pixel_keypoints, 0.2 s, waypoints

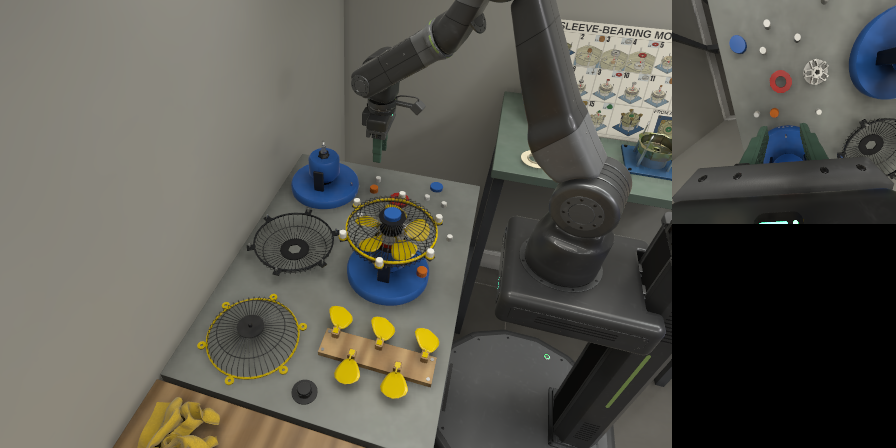R 111 -184 1208, 2 72 69, -31 66 -68, 44. Base. Camera 862, -2 -72 -69

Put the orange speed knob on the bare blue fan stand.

R542349539543397536536418537 B500500500
